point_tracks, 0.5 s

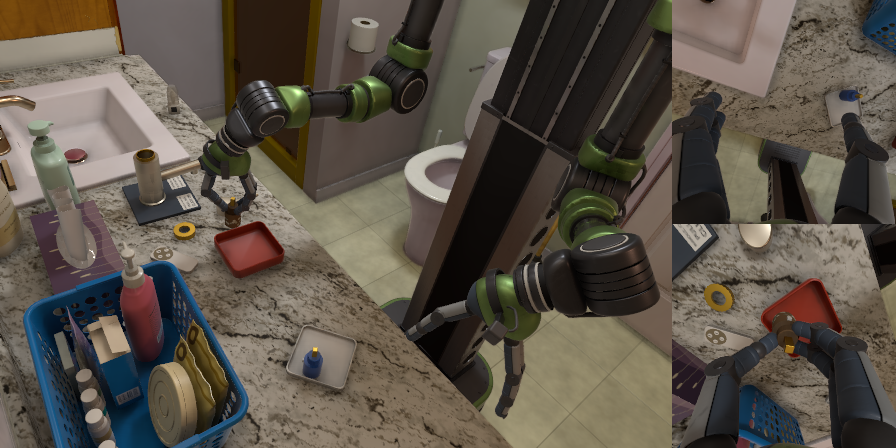R -216 -39 982, -8 73 68, 99 -1 12, 12, tips 0 -14 144, 12 17 146, -12 14 145. L 169 196 656, -39 80 45, -76 -56 33, 126, tips 0 75 145, 12 -74 147, -12 -74 147. Base. Camera 776, 13 -73 -67
0: (225.4, 156.1, 0.901)
1: (222.0, 204.2, 0.980)
2: (237.9, 204.2, 0.984)
3: (0.000, -0.014, 0.144)
4: (0.012, 0.017, 0.146)
5: (-0.012, 0.014, 0.145)
10: (505.9, 301.7, 0.602)
11: (414.3, 331.8, 0.680)
12: (504.6, 401.3, 0.632)
13: (0.000, 0.075, 0.145)
14: (0.012, -0.074, 0.147)
15: (-0.012, -0.074, 0.147)
base: (0.000, 0.000, 0.000)

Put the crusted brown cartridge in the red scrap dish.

0: (244.2, 176.9, 0.906)
1: (242.5, 223.6, 0.985)
2: (252.2, 222.5, 0.990)
3: (0.000, 0.006, 0.134)
4: (0.012, -0.001, 0.138)
5: (-0.012, 0.001, 0.140)
10: (505.9, 301.7, 0.602)
11: (414.2, 331.8, 0.680)
12: (504.6, 401.2, 0.632)
